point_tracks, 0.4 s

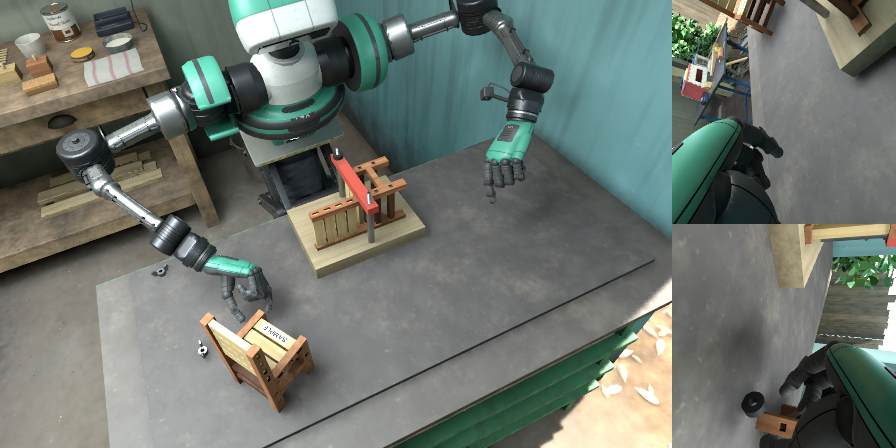R -166 176 927, 30 95 4, 94 -30 16, 24, tips 15 20 125, 15 74 125, 6 43 74, -10 40 66, -22 39 59. L 363 -80 976, 32 82 48, 77 -52 38, 55, tips 15 0 125, 15 -94 126, 6 -44 74, -10 -41 66, -21 -39 59. Base. Camera 843, -9 -67 -74
0: (234.7, 253.8, 0.922)
1: (242.3, 314.0, 0.924)
2: (263.5, 306.7, 0.931)
3: (0.015, 0.020, 0.125)
4: (0.015, 0.074, 0.125)
5: (0.006, 0.043, 0.074)
6: (-0.010, 0.040, 0.066)
7: (-0.022, 0.039, 0.059)
10: (497.1, 134.1, 0.919)
11: (516.6, 177.1, 0.990)
12: (494.7, 194.2, 0.962)
13: (0.015, 0.000, 0.125)
14: (0.015, -0.094, 0.126)
15: (0.006, -0.044, 0.074)
16: (-0.010, -0.041, 0.066)
17: (-0.021, -0.039, 0.059)
base: (0.000, 0.000, 0.000)

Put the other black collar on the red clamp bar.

0: (236.9, 255.8, 0.931)
1: (244.4, 315.4, 0.933)
2: (265.3, 308.2, 0.940)
4: (0.014, 0.074, 0.126)
6: (-0.010, 0.041, 0.065)
7: (-0.021, 0.039, 0.059)
10: (497.1, 134.1, 0.919)
11: (516.6, 177.0, 0.990)
12: (494.6, 194.3, 0.962)
16: (-0.010, -0.041, 0.065)
